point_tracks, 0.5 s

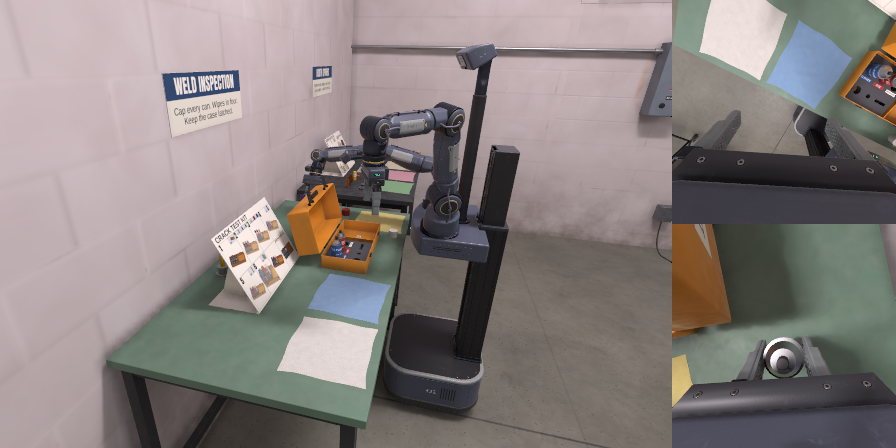R -130 -133 1980, -17 99 1, -93 -16 33, 44. L 107 -63 1149, -2 91 40, -13 -40 91, 110. Base. Camera 804, 2 -92 -40
0: (314.0, 175.0, 1.979)
1: (315.7, 198.5, 1.970)
2: (304.7, 196.8, 1.991)
10: (372.3, 163.9, 1.101)
11: (365.7, 195.3, 1.208)
12: (374.7, 210.4, 1.090)
base: (0.000, 0.000, 0.000)

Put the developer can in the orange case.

0: (325.2, 164.2, 1.976)
1: (326.5, 187.5, 1.968)
2: (316.3, 186.1, 1.987)
10: (372.2, 163.9, 1.101)
11: (365.6, 195.3, 1.208)
12: (374.6, 210.4, 1.090)
